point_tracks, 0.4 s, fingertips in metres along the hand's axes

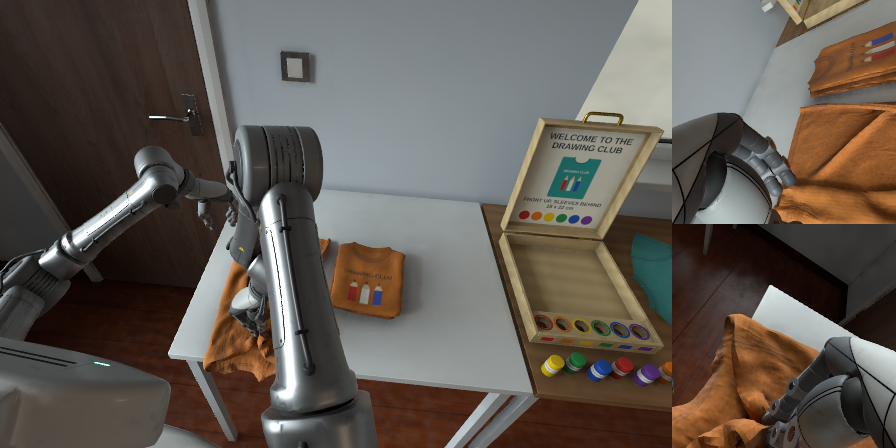R -190 257 911, 22 75 63, -94 -2 35, 0, tips 17 42 135, 27 53 135, 5 51 135, -11 52 131. L -303 -2 991, -4 72 70, -87 32 -37, 32, tips 15 -26 134, 25 -75 136, 6 -75 135, -11 -75 132. Base. Camera 863, 4 -72 -70
0: (239.0, 297.2, 0.836)
1: (261.0, 328.2, 0.907)
2: (254.0, 327.2, 0.914)
3 thumb: (0.017, 0.042, 0.135)
4 index: (0.027, 0.053, 0.135)
5 middle: (0.005, 0.051, 0.135)
6 ring: (-0.011, 0.052, 0.131)
10: (212.8, 186.8, 0.907)
11: (211.7, 225.2, 0.981)
12: (231.1, 219.0, 1.001)
13 thumb: (0.015, -0.026, 0.134)
14 index: (0.025, -0.075, 0.136)
15 middle: (0.006, -0.075, 0.135)
16 ring: (-0.011, -0.075, 0.132)
base: (0.000, 0.000, 0.000)

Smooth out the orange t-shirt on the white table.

0: (239.0, 297.2, 0.836)
1: (264.3, 328.6, 0.904)
2: (250.8, 326.8, 0.917)
3 thumb: (0.015, 0.029, 0.134)
4 index: (0.025, 0.071, 0.135)
5 middle: (0.007, 0.072, 0.136)
6 ring: (-0.011, 0.073, 0.132)
10: (212.9, 186.8, 0.907)
11: (211.8, 225.2, 0.981)
12: (231.1, 219.0, 1.001)
15 middle: (0.006, -0.074, 0.135)
